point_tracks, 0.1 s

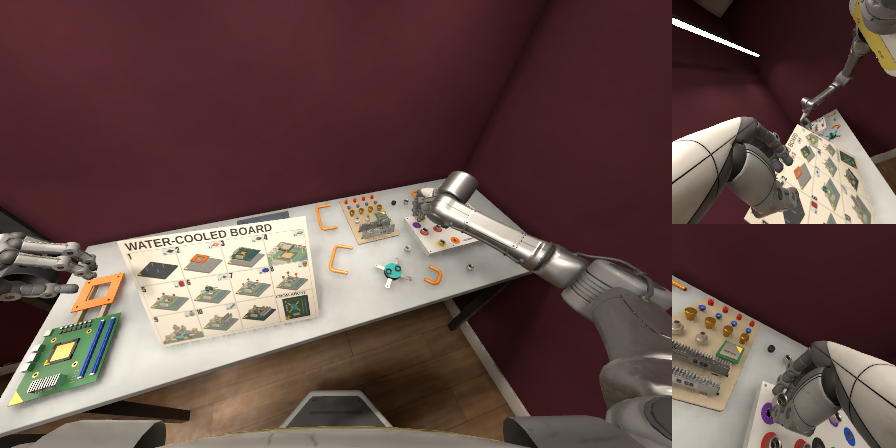R 301 -32 816, -1 68 73, -2 -73 68, 11, tips 16 35 134, 26 62 136, 7 62 135, -11 47 60. L -449 96 387, 43 42 80, -71 70 2, 29, tips 15 -28 134, 26 -73 135, 7 -74 135, -11 -44 71. Base. Camera 1458, 0 -68 -73
0: (427.8, 188.1, 0.729)
1: (418.7, 217.3, 0.806)
2: (416.4, 211.4, 0.827)
3: (0.016, 0.035, 0.134)
4: (0.026, 0.062, 0.136)
5: (0.007, 0.062, 0.135)
6: (-0.011, 0.047, 0.060)
10: (-50.6, 258.3, 0.291)
11: (65.3, 288.3, 0.387)
12: (84.8, 268.7, 0.386)
13: (0.015, -0.028, 0.134)
14: (0.026, -0.073, 0.135)
15: (0.007, -0.074, 0.135)
16: (-0.011, -0.044, 0.071)
base: (0.000, 0.000, 0.000)

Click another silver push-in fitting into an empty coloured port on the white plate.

0: (429.2, 190.2, 0.735)
1: (419.9, 217.8, 0.817)
2: (418.4, 213.9, 0.830)
3: (0.016, 0.048, 0.130)
4: (0.024, 0.055, 0.133)
5: (0.006, 0.056, 0.132)
10: (-50.5, 258.1, 0.291)
11: (65.2, 288.3, 0.388)
12: (84.8, 268.5, 0.387)
14: (0.026, -0.073, 0.136)
15: (0.007, -0.074, 0.136)
